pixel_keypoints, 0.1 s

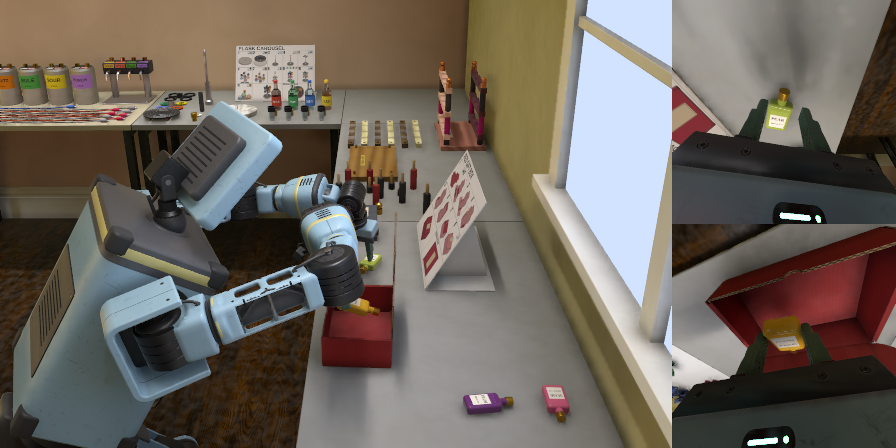R 27 179 1734, 30 91 27, 16 -33 93, 47. L 71 87 2064, 14 76 64, -90 -16 40, 44. Base. Camera 1010, -2 -91 -42

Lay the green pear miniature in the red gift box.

R495567510508640513511624508 L520510509515554509535560509
